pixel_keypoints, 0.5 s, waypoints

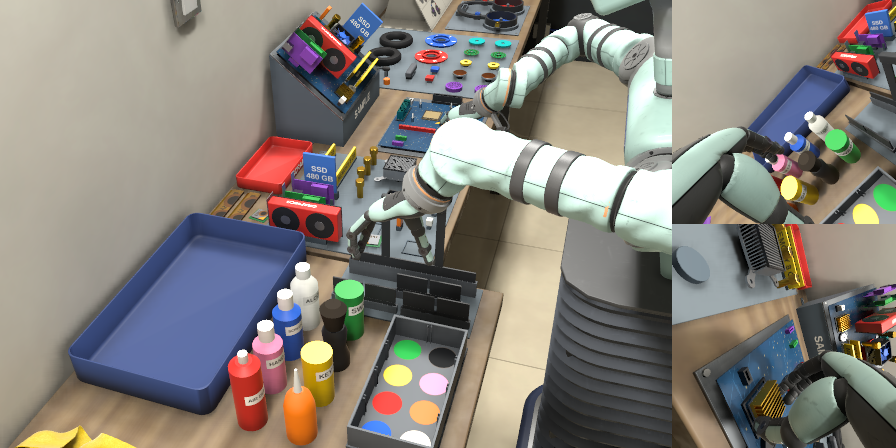R 285 -204 1650, 13 46 88, -96 -16 23, 30, tips 19 19 104, 17 62 105, 3 60 104. L 78 40 979, 9 82 57, 94 12 -33, 81, tips 13 10 103, 18 -89 104, 3 -90 105. Base. Camera 841, -4 -81 -58

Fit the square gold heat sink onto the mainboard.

R623323502629372503615369501t499515496i500488498m500495499 L551431500592550500521535500 B500500500
